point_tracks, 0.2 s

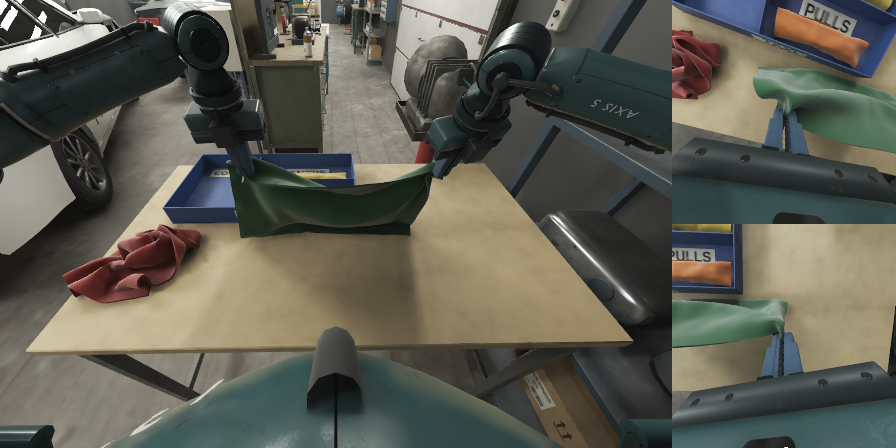R 208 -106 476, 0 40 92, 96 -25 10, 4. L -176 -109 472, 0 60 80, 100 -8 6, 6. Base. Head 0 45. Camera 528, 0 -71 -71
0: (472.5, 120.7, 0.366)
1: (435.5, 170.2, 0.475)
2: (446.5, 167.5, 0.477)
10: (221.7, 106.3, 0.376)
11: (251.1, 166.7, 0.473)
12: (237.6, 167.5, 0.471)
base: (0.000, 0.000, 0.000)
head: (-0.001, 0.786)

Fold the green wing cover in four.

0: (472.2, 140.9, 0.367)
1: (435.9, 186.9, 0.474)
2: (446.4, 184.3, 0.477)
10: (222.1, 126.4, 0.378)
11: (250.4, 183.4, 0.473)
12: (238.3, 184.2, 0.472)
